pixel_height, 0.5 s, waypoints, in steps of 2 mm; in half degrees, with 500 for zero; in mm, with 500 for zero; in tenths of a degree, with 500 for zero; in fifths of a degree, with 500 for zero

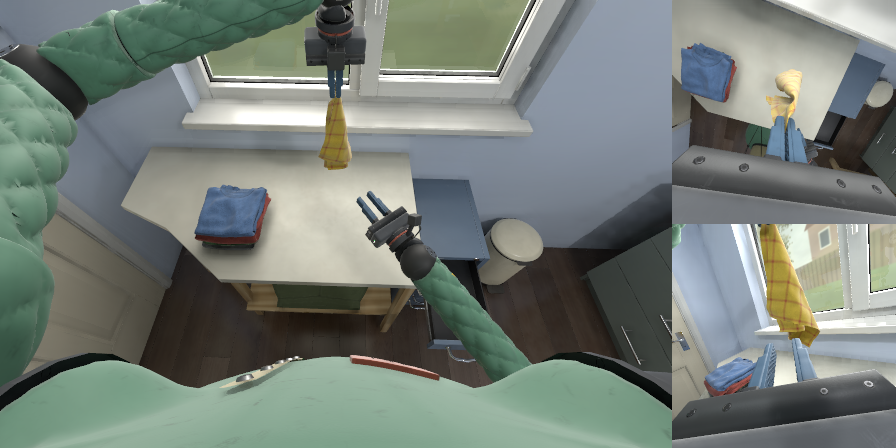R 78 607 460, -58 -14 80, 81 0 58, 24. L -2 378 582, 0 100 9, 100 0 5, 2. Base. Head 0 57. Camera 1638, 0 85 53, 100 0 0

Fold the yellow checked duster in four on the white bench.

R361197518500513500500 L339089630500457500498 B500500500 E500500
